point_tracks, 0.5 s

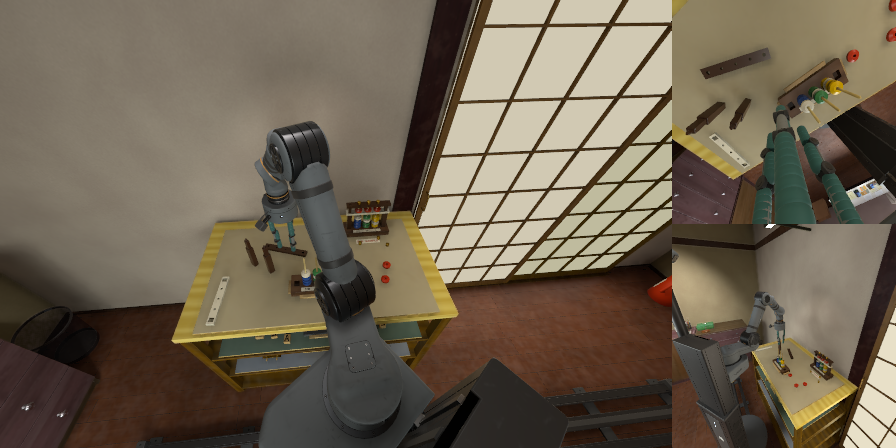R -167 66 855, 0 72 70, 97 -16 16, 43. Base. Camera 867, 0 -71 -70
0: (281.9, 216.5, 0.771)
1: (278.1, 243.4, 0.850)
2: (296.2, 240.3, 0.860)
base: (0.000, 0.000, 0.000)

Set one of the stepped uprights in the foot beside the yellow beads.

0: (262.0, 213.3, 0.785)
1: (260.7, 237.5, 0.872)
2: (277.7, 239.2, 0.866)
